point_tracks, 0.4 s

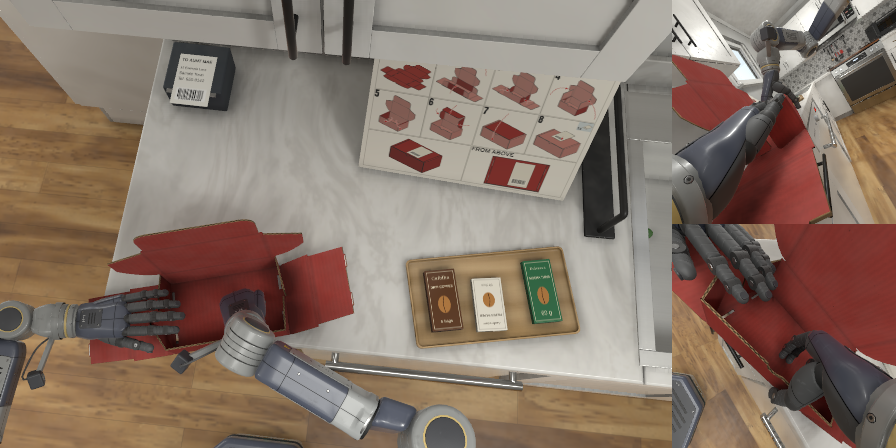R -168 194 1041, 8 50 86, -36 -79 50, 49, tips 15 15 124, 24 79 125, 7 79 125, -9 41 64, -21 39 58. L -338 205 1058, 66 26 70, -75 28 60, 28, tips 55 -104 74, 27 -141 100, 4 -153 102, -18 -145 97, -41 -122 86. Base. Camera 1990, 1 -30 -95
0: (228.2, 303.2, 0.938)
1: (249.4, 344.6, 1.024)
2: (239.0, 311.7, 1.058)
3: (0.015, 0.015, 0.124)
4: (0.024, 0.079, 0.125)
5: (0.007, 0.079, 0.125)
6: (-0.009, 0.041, 0.064)
7: (-0.021, 0.039, 0.058)
10: (93.2, 323.8, 0.973)
11: (147.9, 334.2, 1.072)
12: (162.1, 330.0, 1.043)
13: (0.055, -0.104, 0.074)
14: (0.027, -0.141, 0.100)
15: (0.004, -0.153, 0.102)
16: (-0.018, -0.145, 0.097)
17: (-0.041, -0.122, 0.086)
base: (0.000, 0.000, 0.000)

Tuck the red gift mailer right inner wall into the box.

0: (228.6, 303.8, 0.944)
1: (250.0, 345.9, 1.028)
2: (239.9, 313.8, 1.063)
3: (0.015, 0.016, 0.125)
4: (0.023, 0.080, 0.126)
6: (-0.010, 0.041, 0.064)
10: (96.2, 323.3, 0.978)
11: (149.8, 334.2, 1.078)
12: (164.3, 329.8, 1.049)
14: (0.028, -0.144, 0.096)
16: (-0.018, -0.145, 0.098)
17: (-0.043, -0.117, 0.090)
